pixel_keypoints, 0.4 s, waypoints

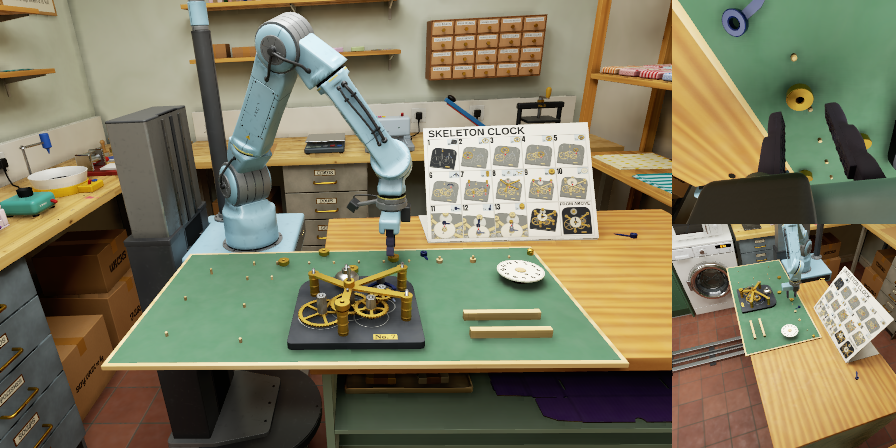R 129 44 1025, 5 92 38, -18 38 -90, 35. Base. Camera 482, -5 -92 -38

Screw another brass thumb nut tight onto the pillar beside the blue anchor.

R556462502 B500500500
